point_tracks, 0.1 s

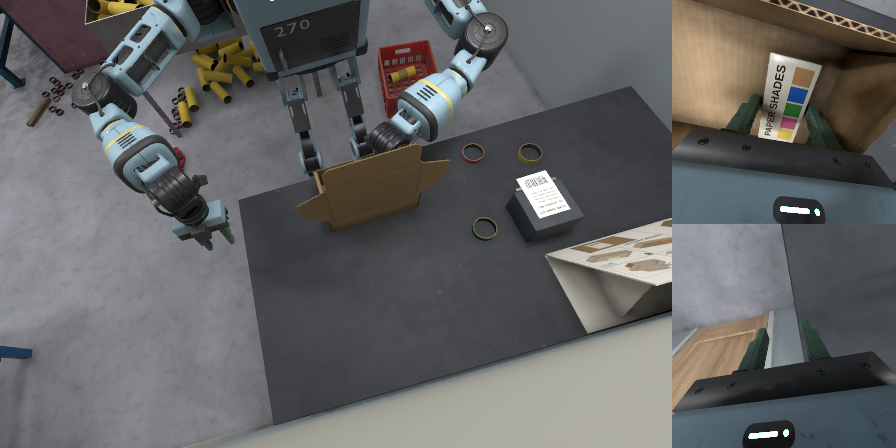R -282 43 875, 17 53 83, 96 -29 -1, 45. L 142 -94 993, 11 42 90, 96 -29 1, 64. Base. Camera 1692, -12 -41 -90
0: (194.4, 213.4, 0.775)
1: (205.9, 244.5, 0.875)
2: (231.4, 236.7, 0.875)
10: (387.3, 164.0, 0.885)
11: (401.2, 184.3, 0.993)
12: (371.9, 193.1, 0.992)
base: (0.000, 0.000, 0.000)

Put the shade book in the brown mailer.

0: (194.5, 213.4, 0.775)
1: (206.0, 244.5, 0.875)
2: (231.5, 236.7, 0.874)
10: (387.4, 163.9, 0.885)
11: (402.2, 183.9, 0.993)
12: (371.1, 193.4, 0.992)
